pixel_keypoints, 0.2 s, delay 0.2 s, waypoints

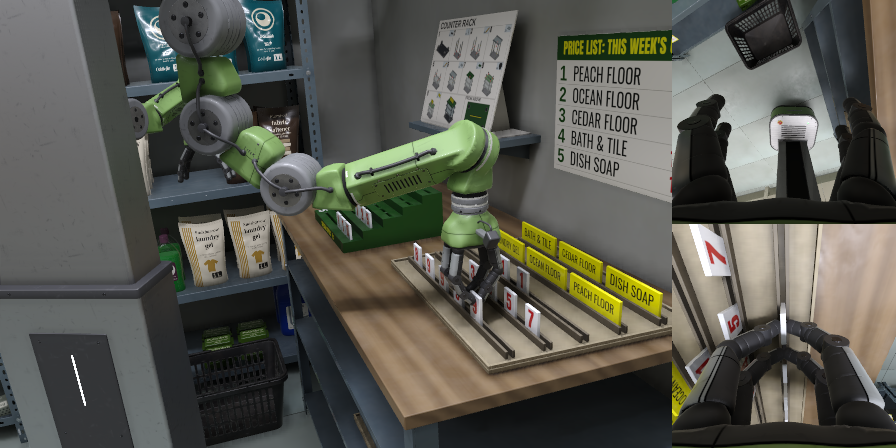R 236 118 972, 9 95 30, -97 15 -18, 1, tips 18 -9 147, 18 8 147, -18 5 146, -18 -6 146. L -378 -141 1631, 9 95 31, 98 -3 -20, 126, tips 18 74 147, 18 -74 147, -18 -74 147, -18 74 147. Base. Camera 503, -9 -95 -31

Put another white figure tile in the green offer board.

R631482491637580492629582493t500511495i500483492m500485492r500513493 L364366500394425500348428500 B500500500
